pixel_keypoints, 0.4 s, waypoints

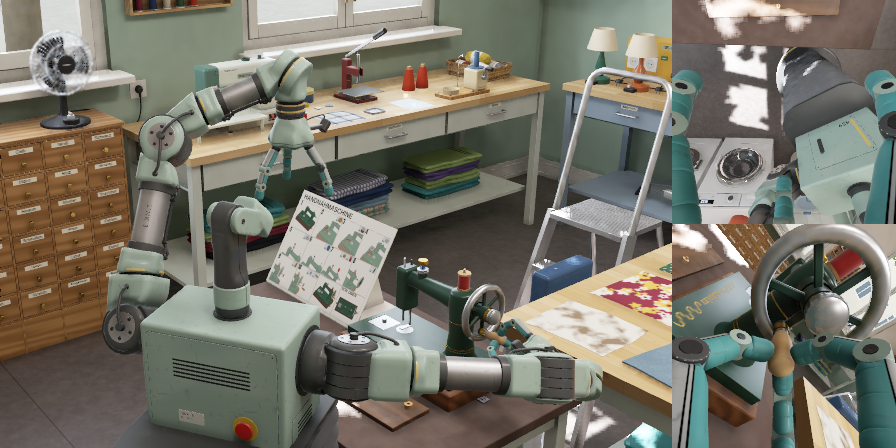R 369 260 2036, -62 -28 73, 73 -56 40, 15, tips 0 -18 132, 12 8 131, -14 6 132. L -92 -79 1849, 0 93 36, 94 12 -32, 142, tips 0 82 147, 71 -41 147, -71 -41 147. Base. Camera 1150, 0 -93 -36

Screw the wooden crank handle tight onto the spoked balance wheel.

R700699500653678499665660501t500494500i506503501m494503500 L454359500 B500500500
